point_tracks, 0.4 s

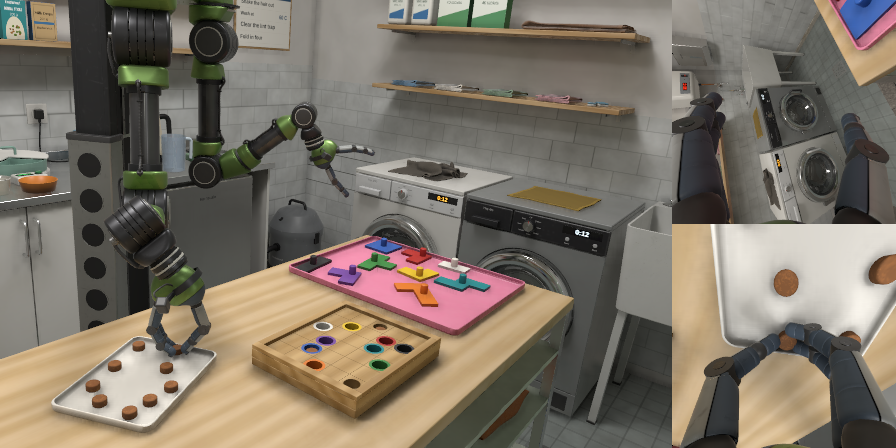R -281 218 1023, -7 95 29, -100 -6 -3, 8, tips 0 -12 143, 12 10 144, -12 16 146. L 64 -157 1750, 86 47 17, -50 83 24, 126, tips 0 75 145, 12 -74 147, -12 -74 147. Base. Camera 548, 7 -95 -29
0: (177.2, 283.1, 0.989)
1: (185.7, 345.7, 1.024)
2: (169.8, 344.8, 1.023)
3: (0.000, -0.012, 0.143)
4: (0.012, 0.010, 0.144)
5: (-0.012, 0.016, 0.146)
10: (322.0, 152.0, 1.729)
11: (344.0, 191.7, 1.767)
12: (368.5, 150.9, 1.732)
13: (0.000, 0.075, 0.145)
14: (0.012, -0.074, 0.147)
15: (-0.012, -0.074, 0.147)
base: (0.000, 0.000, 0.000)

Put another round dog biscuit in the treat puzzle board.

0: (215.3, 257.2, 0.997)
1: (220.3, 319.5, 1.034)
2: (209.0, 320.0, 1.029)
3: (0.000, 0.000, 0.138)
4: (0.012, 0.003, 0.141)
5: (-0.012, -0.002, 0.139)
10: (322.1, 152.0, 1.729)
11: (344.1, 191.7, 1.767)
12: (368.6, 150.9, 1.732)
